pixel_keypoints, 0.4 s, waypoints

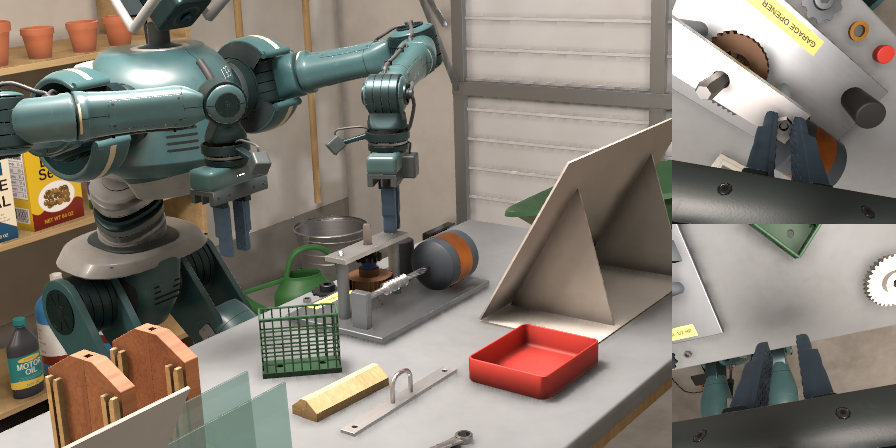R -145 30 1612, 7 96 27, -63 25 -74, 24. L 89 -2 1791, 6 96 27, 26 -28 92, 13. Base. Camera 625, -6 -96 -27

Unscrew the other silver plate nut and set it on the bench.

R391409500 L551388500556494497553499504 B500500500
